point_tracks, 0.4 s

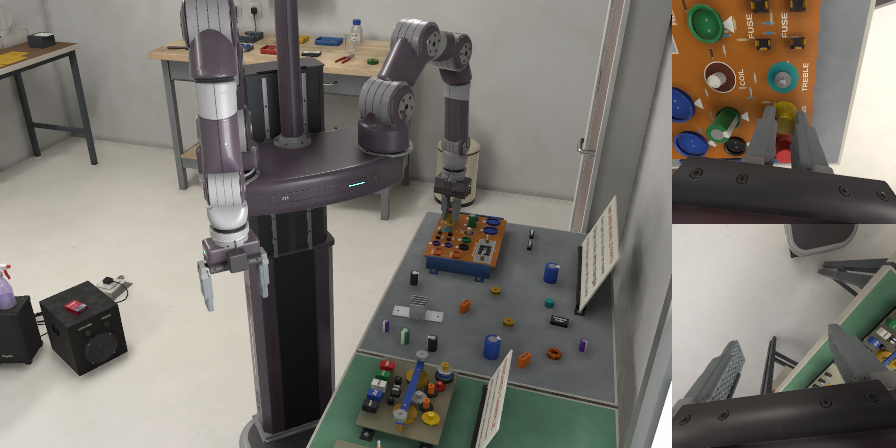R -187 134 1218, 2 88 48, 91 -21 35, 94. L 333 -24 1886, 1 88 48, -85 -24 47, 21. Base. Camera 938, -1 -88 -47
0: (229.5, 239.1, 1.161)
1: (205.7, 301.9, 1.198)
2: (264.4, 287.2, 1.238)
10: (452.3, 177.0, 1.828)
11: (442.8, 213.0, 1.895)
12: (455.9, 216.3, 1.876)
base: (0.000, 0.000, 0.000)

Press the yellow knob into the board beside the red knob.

0: (230.2, 238.6, 1.162)
1: (206.2, 301.4, 1.199)
2: (264.9, 286.7, 1.239)
10: (452.1, 179.6, 1.832)
11: (445.7, 216.3, 1.893)
12: (452.2, 217.9, 1.884)
